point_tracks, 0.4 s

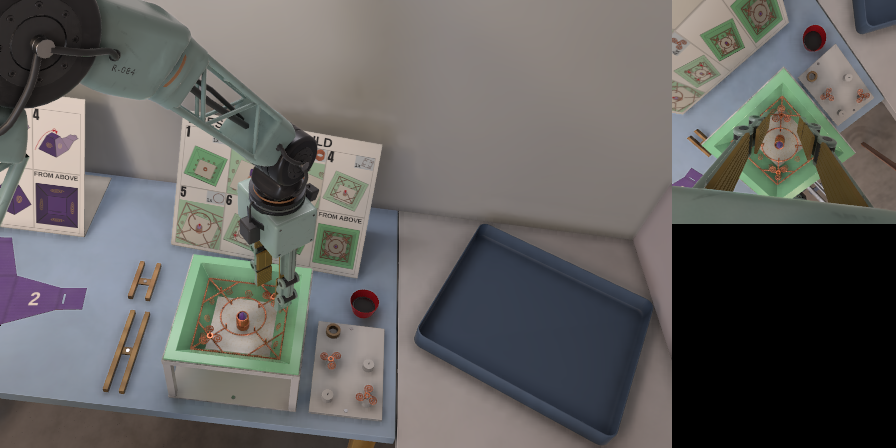R -117 116 1186, -10 67 73, 59 64 -50, 56. Camera 1126, 10 -67 -73
0: (274.0, 243.4, 1.098)
1: (261.4, 271.3, 1.205)
2: (283.2, 299.1, 1.167)

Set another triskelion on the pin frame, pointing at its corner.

0: (303.4, 249.5, 1.071)
1: (292.8, 275.7, 1.182)
2: (305.3, 308.3, 1.136)
